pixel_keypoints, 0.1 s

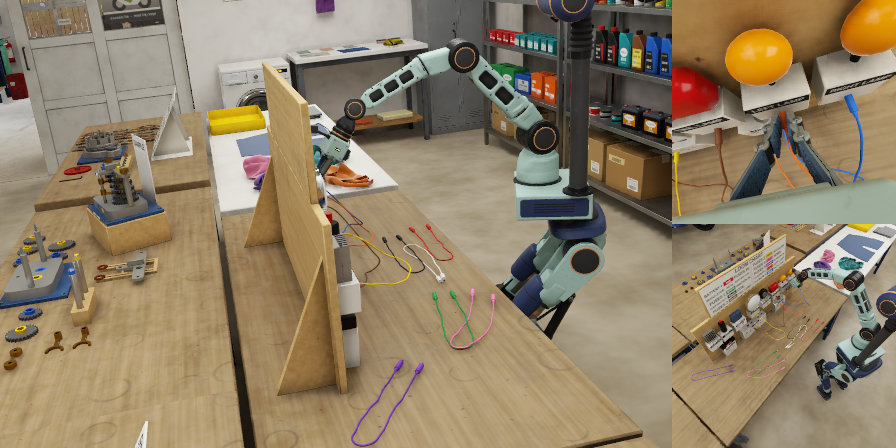R -79 -108 2193, -48 85 19, -20 -32 93, 10. Base. Camera 855, -10 -93 -34

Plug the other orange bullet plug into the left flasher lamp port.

R493396500475448502474445497
